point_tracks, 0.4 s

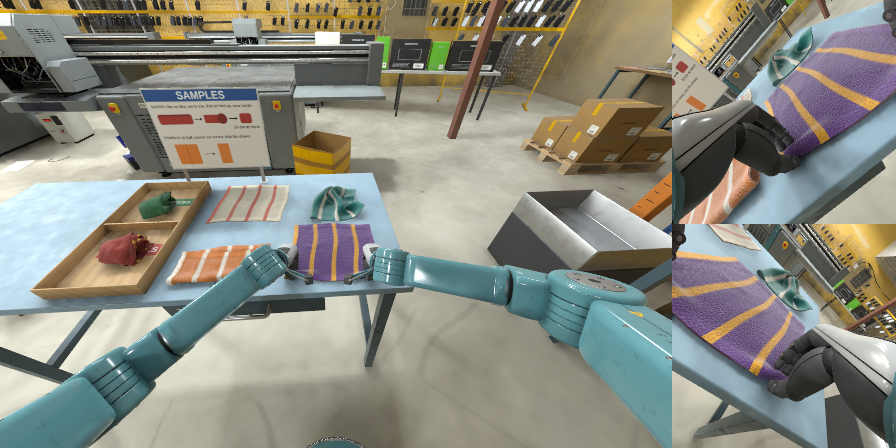R 95 139 662, 0 68 74, -1 -74 68, 18, tips 15 28 125, 21 61 126, 4 60 125. L -127 139 662, 0 67 74, 0 74 -67, 16, tips 15 -29 125, 21 -60 126, 4 -60 125. Base. Head 0 42. Camera 1384, 0 -74 -67
0: (372.1, 245.6, 0.574)
1: (367.9, 275.8, 0.649)
2: (366.6, 264.5, 0.675)
3: (0.015, 0.028, 0.125)
4: (0.021, 0.061, 0.126)
5: (0.004, 0.060, 0.125)
10: (285.2, 245.7, 0.573)
11: (291.2, 275.5, 0.650)
12: (292.8, 264.7, 0.674)
13: (0.015, -0.029, 0.125)
14: (0.021, -0.060, 0.126)
15: (0.004, -0.060, 0.125)
base: (0.000, 0.000, 0.000)
head: (-0.001, 0.735)

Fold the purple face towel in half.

0: (372.4, 247.3, 0.574)
1: (367.4, 271.9, 0.662)
2: (366.8, 265.8, 0.675)
3: (0.015, 0.037, 0.125)
4: (0.021, 0.052, 0.126)
5: (0.004, 0.052, 0.125)
10: (285.4, 247.7, 0.575)
11: (291.9, 272.1, 0.663)
12: (292.7, 266.0, 0.676)
13: (0.015, -0.036, 0.124)
14: (0.021, -0.053, 0.126)
15: (0.004, -0.052, 0.125)
head: (0.001, 0.733)
